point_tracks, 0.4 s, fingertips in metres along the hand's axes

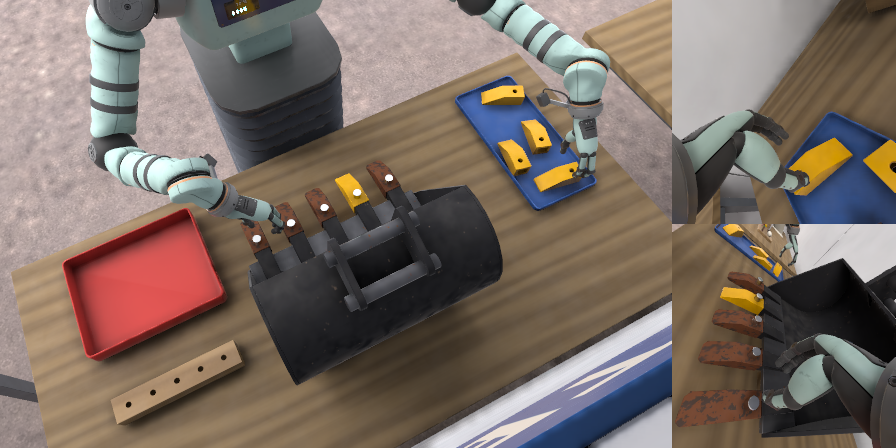R -148 3 1016, 4 44 90, 99 11 -10, 35, tips 13 15 105, 20 62 106, 5 63 105. L 523 -139 1115, 4 44 90, -28 -86 43, 52, tips 13 -7 105, 18 -72 106, 4 -72 105. Base. Camera 1051, -4 -44 -90
0: (250.7, 195.4, 0.908)
1: (248.7, 223.1, 1.019)
2: (275.2, 226.0, 1.013)
3 thumb: (0.013, 0.015, 0.105)
4 index: (0.020, 0.062, 0.106)
5 middle: (0.005, 0.063, 0.105)
10: (592.3, 127.7, 1.008)
11: (562.2, 147.8, 1.131)
12: (577.8, 173.6, 1.100)
13 thumb: (0.013, -0.007, 0.105)
14 index: (0.018, -0.072, 0.106)
15 middle: (0.004, -0.072, 0.105)
base: (0.000, 0.000, 0.000)

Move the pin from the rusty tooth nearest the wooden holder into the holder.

0: (241.2, 202.1, 0.921)
1: (242.2, 233.6, 1.026)
2: (265.2, 226.3, 1.031)
3 thumb: (0.013, 0.018, 0.104)
4 index: (0.020, 0.060, 0.105)
5 middle: (0.005, 0.061, 0.105)
10: (592.4, 127.8, 1.008)
11: (562.1, 147.8, 1.131)
12: (577.8, 173.8, 1.100)
